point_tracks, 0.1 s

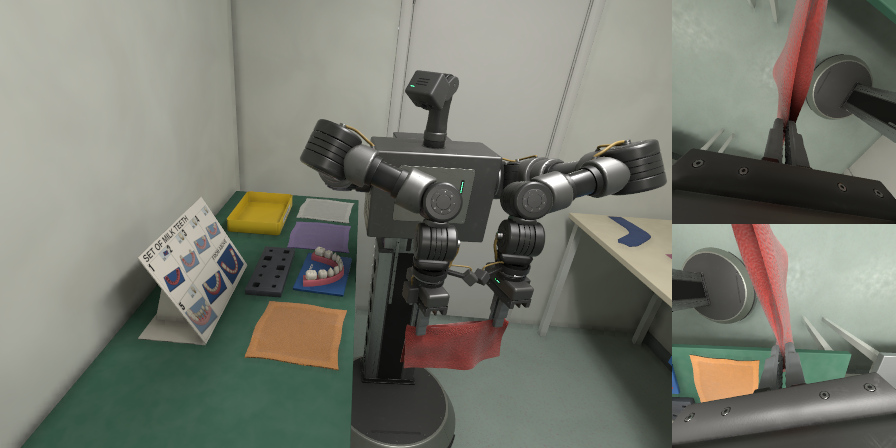R 180 223 858, -5 90 43, 21 43 -88, 6. L 362 216 897, -6 90 43, -20 -43 88, 5. Base. Camera 1588, 6 -90 -43
0: (426.8, 279.4, 0.806)
1: (416.0, 322.3, 0.869)
2: (420.7, 330.2, 0.846)
10: (508.3, 273.6, 0.846)
11: (492.1, 315.1, 0.909)
12: (498.4, 322.3, 0.886)
base: (0.000, 0.000, 0.000)

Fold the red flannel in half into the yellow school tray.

0: (426.0, 279.9, 0.805)
1: (415.4, 323.1, 0.867)
2: (419.8, 330.5, 0.846)
10: (508.5, 273.8, 0.846)
11: (493.2, 316.0, 0.906)
12: (498.1, 321.7, 0.888)
base: (-0.060, 0.000, 0.005)
